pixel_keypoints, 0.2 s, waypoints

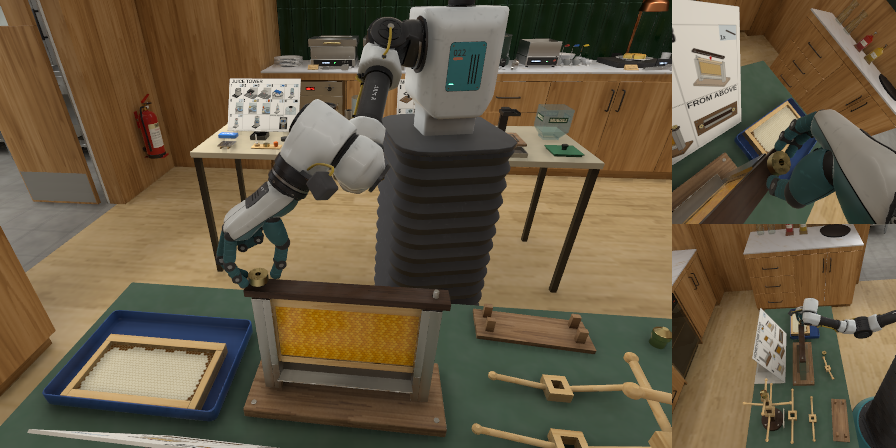R -114 73 566, 2 86 50, -97 13 -19, 31, tips 16 24 124, 25 70 125, 5 70 125, -10 43 56, -22 41 51. Base. Camera 599, -2 -86 -50

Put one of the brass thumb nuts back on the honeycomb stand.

R412465500440560522405585479t500496500i499505500m501504500r500499505l500498505 B500499500
